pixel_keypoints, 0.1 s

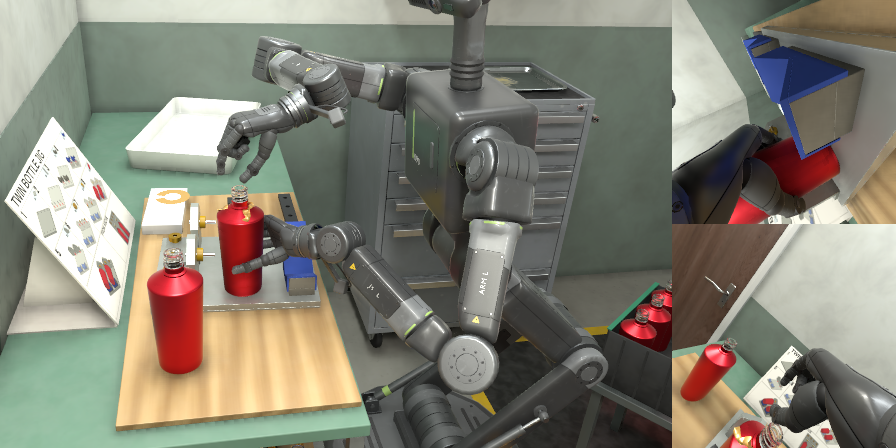R -178 -91 1178, -45 86 25, -78 -24 -58, 17, tips 15 24 125, 15 70 126, 6 43 74, -10 40 66, -22 39 60. L -187 65 1298, -94 33 -2, 16 43 -89, 71, tips 15 -3 125, 21 -92 128, 4 -86 127, -13 -89 121, -29 -104 103. Base. Camera 762, 5 -89 -46

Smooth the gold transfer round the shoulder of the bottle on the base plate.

R446336501417427496407421505t501516495i502482495m500500498r500500499l500500499 L461515505406563504402536492t499449491i501523501m501520496r500500500l500502502 B500500500
